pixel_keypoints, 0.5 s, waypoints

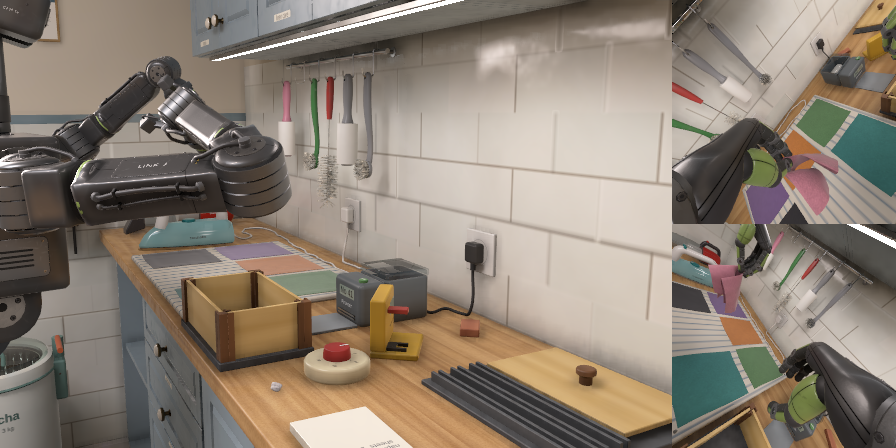R -193 -56 1256, 14 90 42, 44 -43 79, 45, tips 15 17 124, 21 77 126, 4 76 125, -12 78 122, -28 79 110. L -286 -154 1529, 1 98 19, -100 2 -9, 0, tips 16 -46 122, 20 -58 126, 4 -55 124, -13 -52 122, -27 -54 109. Base. Camera 406, -1 -99 -17

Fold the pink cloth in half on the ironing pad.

R385365501387466499408444503t500500500i500500500m500500500r500500500l500501500 L375322502372400501380400501t502480490i499516494m500504498r500500500l500500500 B532507576
